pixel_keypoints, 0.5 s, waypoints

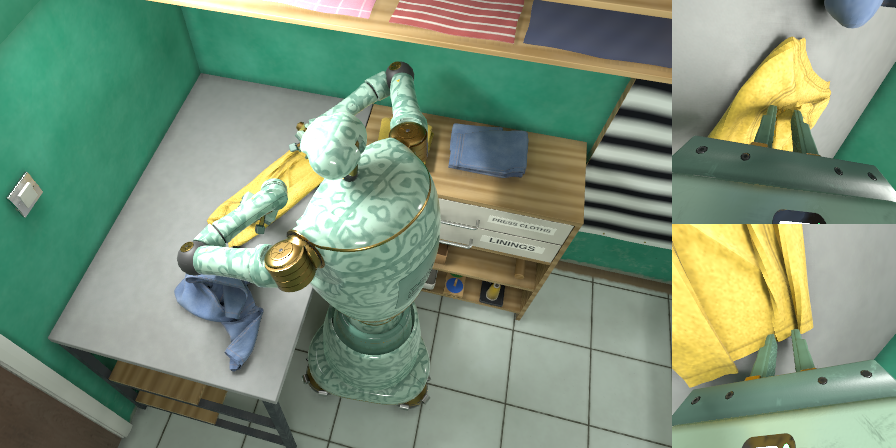R -107 -248 1908, -30 24 92, -67 -74 -3, 22. L -286 -16 1754, -52 33 79, -82 -47 -34, 22. Base. Camera 1501, -2 -54 -84

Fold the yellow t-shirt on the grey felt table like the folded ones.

R478364489475397488465382491 L422464484405482491420494487
